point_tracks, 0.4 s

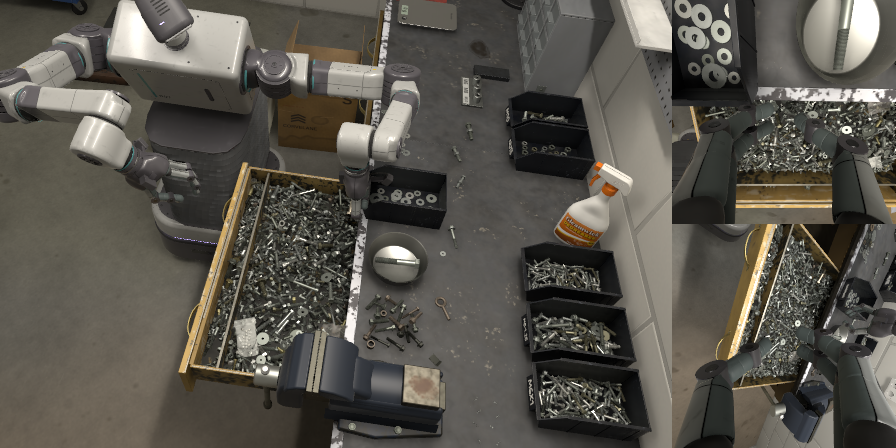R -332 -71 1199, 47 34 81, 81 -54 -24, 27, tips 0 -23 145, 12 21 146, -12 21 146. L 58 -35 1366, 7 61 79, -16 79 -60, 22, tips 0 20 146, 12 -19 146, -12 -19 147. Camera 1297, 8 -59 -81
0: (142.8, 168.0, 1.101)
1: (176.4, 196.7, 1.204)
2: (192.1, 185.0, 1.193)
3: (0.000, -0.023, 0.145)
4: (0.012, 0.021, 0.146)
5: (-0.012, 0.021, 0.146)
10: (356.1, 176.6, 1.271)
11: (356.9, 215.5, 1.353)
12: (359.1, 202.6, 1.378)
13: (0.000, 0.020, 0.146)
14: (0.012, -0.019, 0.146)
15: (-0.012, -0.019, 0.147)

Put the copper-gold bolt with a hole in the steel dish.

0: (142.9, 167.9, 1.101)
1: (176.4, 196.7, 1.204)
2: (192.2, 184.9, 1.193)
10: (329.2, 170.5, 1.355)
11: (338.0, 206.2, 1.438)
12: (340.5, 193.7, 1.461)
15: (-0.012, -0.018, 0.146)
